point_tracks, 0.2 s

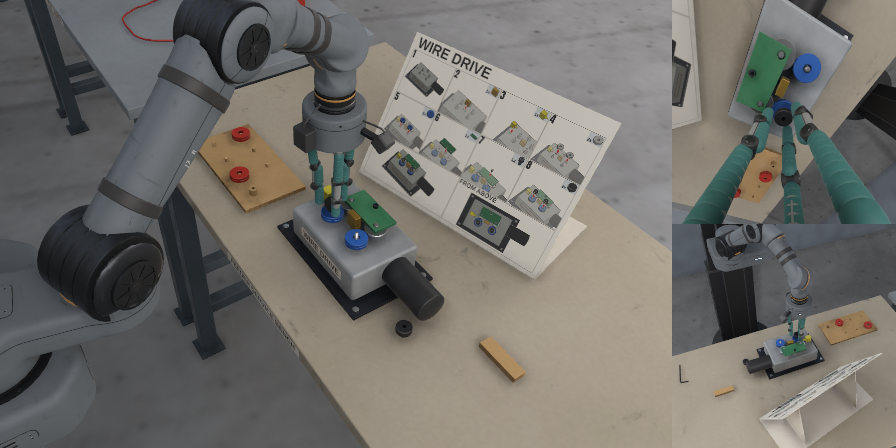R -6 -43 1133, -2 72 70, 20 69 -70, 33. Base. Camera 877, 2 -71 -70
0: (332.9, 143.1, 1.049)
1: (328.7, 188.7, 1.151)
2: (334.8, 208.7, 1.114)
base: (0.000, 0.000, 0.000)

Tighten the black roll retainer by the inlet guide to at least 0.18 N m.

0: (332.7, 143.0, 1.049)
1: (328.1, 188.6, 1.151)
2: (335.2, 208.5, 1.114)
